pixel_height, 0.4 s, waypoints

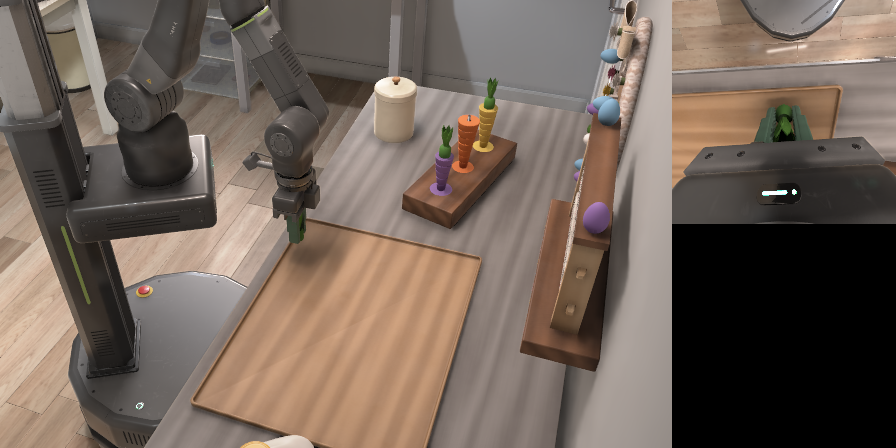R -85 880 1026, 0 100 0, 31 0 95, 22. Base. Camera 934, -1 64 77, 100 1 0

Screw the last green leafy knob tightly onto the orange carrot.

R323197111499447500478 B500500500
